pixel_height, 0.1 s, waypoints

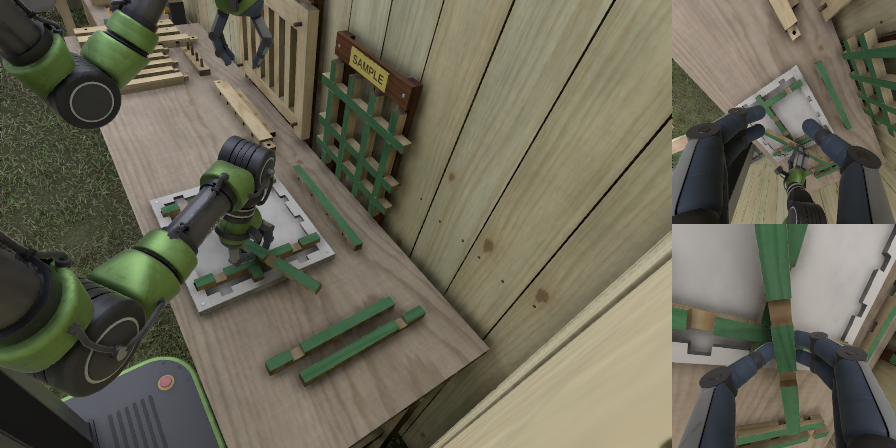R -96 652 519, 18 94 28, 52 -34 79, 16, tips 0 -16 144, 12 17 146, -12 17 146. L -152 378 804, 0 100 0, 99 0 -10, 40, tips 0 29 145, 12 -28 147, -12 -28 147. Base. Camera 721, 8 73 68, 99 -11 0

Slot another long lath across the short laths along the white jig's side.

R213228069489535512485t500519492i500483493m500484494 L242056343500500500500t500501500i500500499m500500499 B500500500
